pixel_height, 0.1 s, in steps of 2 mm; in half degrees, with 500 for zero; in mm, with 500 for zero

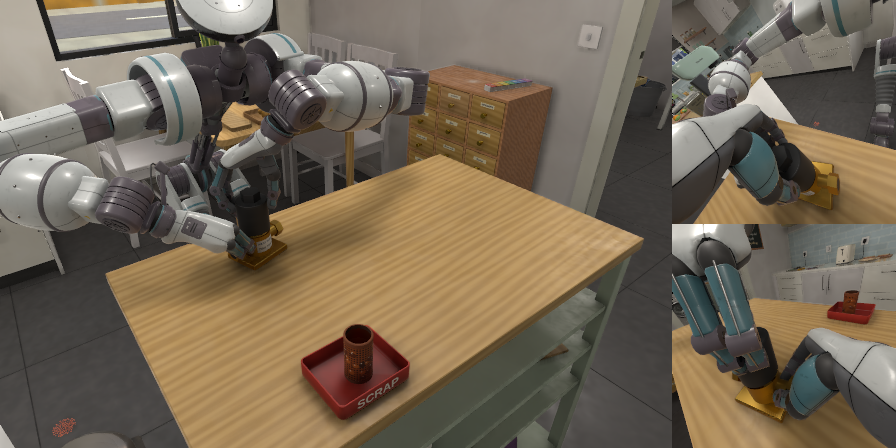R -224 569 844, 30 76 57, 88 1 -48, 6, tips 24 40 152, 23 78 154, 9 55 79. L -195 476 881, -1 100 -1, 100 1 -1, 63, tips 22 -15 153, 30 -100 155, 5 -97 155. Camera 1463, -1 52 85, 100 3 0

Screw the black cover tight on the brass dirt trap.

R239246447500500500494t502530487i507466485m500500501 L250200493500492500501t499501500i499499500m500498500
